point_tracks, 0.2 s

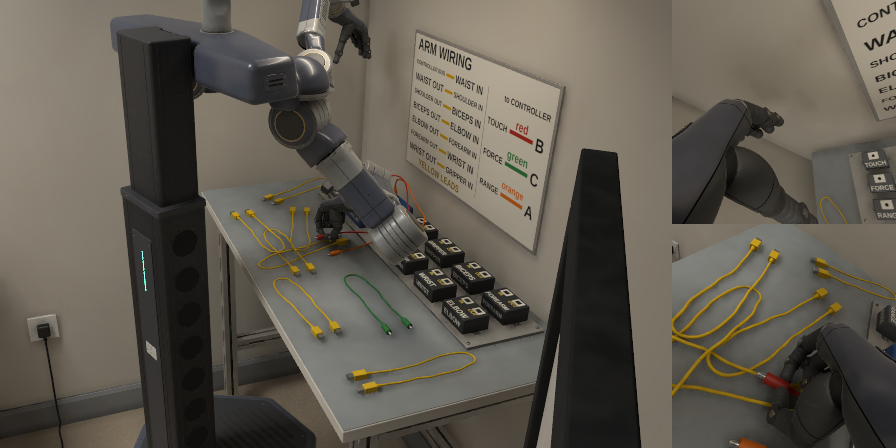R -30 37 1815, -23 92 32, -50 -39 77, 1, tips 19 34 106, 19 56 108, 7 45 63, -10 43 56, -22 42 51. L 45 -461 1948, -4 90 43, -74 27 -62, 96, tips 15 12 123, 21 -106 124, 4 -106 125, -13 -107 122, -28 -104 102. Base. Camera 1637, 3 -90 -43
0: (334.0, 193.9, 1.777)
1: (325.4, 239.2, 1.807)
2: (321.3, 235.9, 1.824)
3: (0.019, 0.034, 0.106)
4: (0.019, 0.056, 0.108)
5: (0.007, 0.045, 0.063)
6: (-0.010, 0.043, 0.056)
7: (-0.022, 0.042, 0.051)
10: (353.3, 10.9, 1.896)
11: (335.7, 58.3, 1.912)
12: (366.2, 53.3, 1.984)
13: (0.015, 0.012, 0.123)
14: (0.021, -0.106, 0.124)
15: (0.004, -0.106, 0.125)
16: (-0.013, -0.107, 0.122)
17: (-0.028, -0.104, 0.102)
base: (0.000, 0.000, 0.000)

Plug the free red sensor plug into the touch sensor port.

0: (333.9, 188.9, 1.772)
1: (325.1, 234.3, 1.802)
2: (321.3, 231.2, 1.817)
3: (0.018, 0.044, 0.101)
4: (0.020, 0.047, 0.103)
5: (0.007, 0.045, 0.062)
6: (-0.011, 0.043, 0.056)
7: (-0.022, 0.042, 0.050)
10: (353.2, 10.8, 1.896)
11: (335.5, 58.3, 1.912)
12: (366.1, 53.3, 1.984)
